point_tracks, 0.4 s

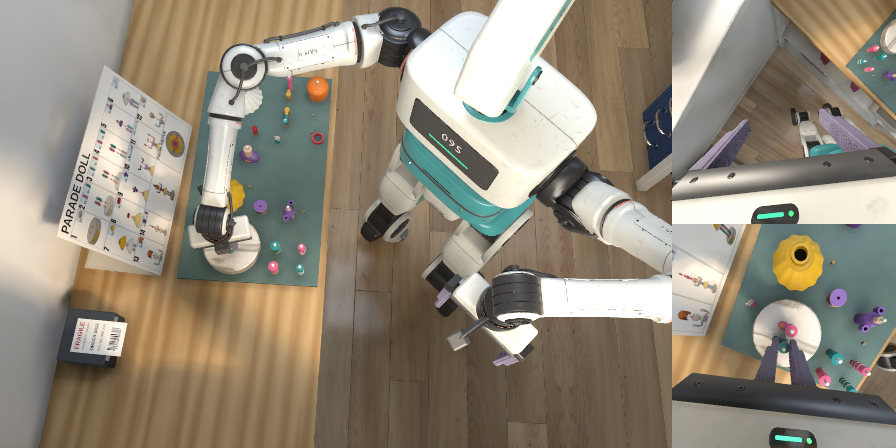R -260 53 1424, -5 24 97, 98 -19 10, 19. L 237 185 1036, -2 33 94, -69 -69 23, 128. Base. Camera 1436, 2 -33 -94
0: (220.5, 233.8, 1.308)
1: (219.3, 246.3, 1.422)
2: (235.2, 243.2, 1.426)
10: (488.0, 315.3, 0.923)
11: (439.3, 297.8, 1.053)
12: (501.5, 359.4, 1.019)
base: (0.000, 0.000, 0.000)

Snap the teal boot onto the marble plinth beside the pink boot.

0: (220.5, 234.0, 1.309)
1: (216.7, 247.0, 1.423)
2: (237.9, 242.8, 1.428)
10: (487.9, 315.3, 0.923)
11: (439.3, 297.8, 1.053)
12: (501.5, 359.4, 1.019)
